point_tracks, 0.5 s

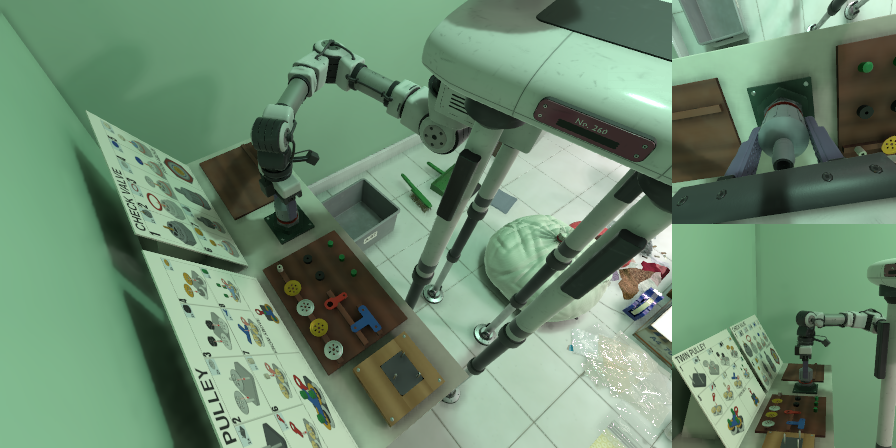R -128 -43 872, 1 60 80, 60 63 -49, 55. Base. Camera 744, -1 -60 -80
0: (277.3, 171.4, 0.776)
1: (276.6, 196.9, 0.890)
2: (292.4, 214.9, 0.854)
base: (0.000, 0.000, 0.000)

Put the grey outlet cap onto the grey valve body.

0: (277.6, 172.6, 0.779)
1: (278.9, 198.4, 0.892)
2: (290.4, 215.2, 0.858)
